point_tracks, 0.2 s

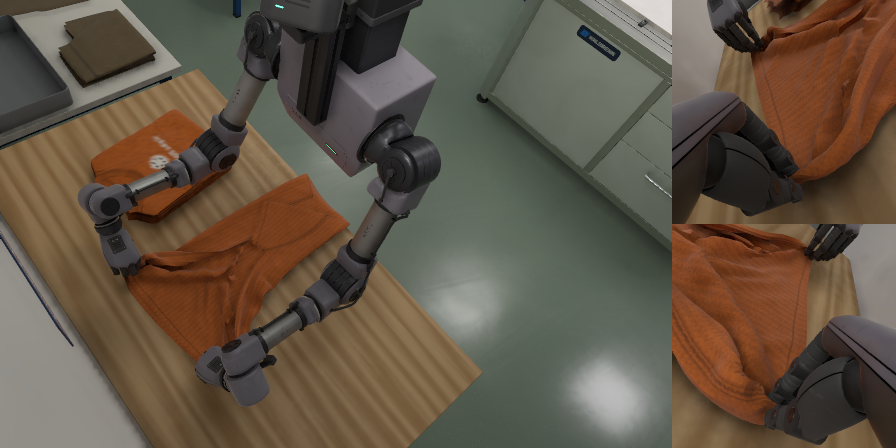R -544 115 1411, -16 53 83, 57 74 -36, 0, tips 15 35 125, 21 50 126, 5 51 127, -11 47 122, -28 49 109. L -287 360 1295, -18 50 84, 74 63 -22, 0, tips 15 -37 126, 21 -52 126, 5 -52 127, -11 -48 122, -28 -48 109. Base. Camera 1362, 16 -53 -84
0: (125.1, 243.4, 1.311)
1: (131.3, 262.6, 1.415)
2: (134.5, 268.4, 1.408)
3: (0.015, 0.035, 0.125)
4: (0.021, 0.050, 0.126)
5: (0.005, 0.051, 0.127)
6: (-0.011, 0.047, 0.122)
7: (-0.028, 0.049, 0.109)
10: (218.8, 354.3, 1.194)
11: (221.7, 371.3, 1.293)
12: (216.1, 365.7, 1.297)
13: (0.015, -0.037, 0.126)
14: (0.021, -0.052, 0.126)
15: (0.005, -0.052, 0.127)
16: (-0.011, -0.048, 0.122)
17: (-0.028, -0.048, 0.109)
base: (0.000, 0.000, 0.000)

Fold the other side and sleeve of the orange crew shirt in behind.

0: (124.9, 242.7, 1.312)
1: (131.1, 262.0, 1.416)
2: (134.2, 267.7, 1.409)
3: (0.016, 0.051, 0.120)
4: (0.020, 0.042, 0.122)
5: (0.005, 0.044, 0.124)
6: (-0.011, 0.048, 0.122)
10: (218.8, 354.3, 1.194)
11: (221.8, 371.3, 1.293)
12: (216.1, 365.7, 1.297)
13: (0.019, -0.071, 0.110)
14: (0.020, -0.036, 0.119)
15: (0.005, -0.041, 0.121)
17: (-0.029, -0.049, 0.109)
